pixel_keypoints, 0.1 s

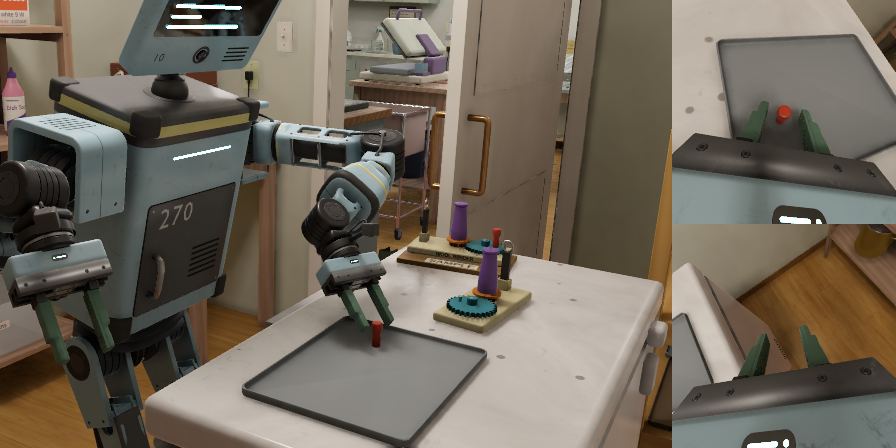R -295 144 890, 40 88 -24, -77 18 -61, 43. L 66 165 1307, 41 80 -43, -82 12 -56, 43. Base. Camera 563, 4 -96 -27

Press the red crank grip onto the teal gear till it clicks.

R217545500 L509562499 B500500500
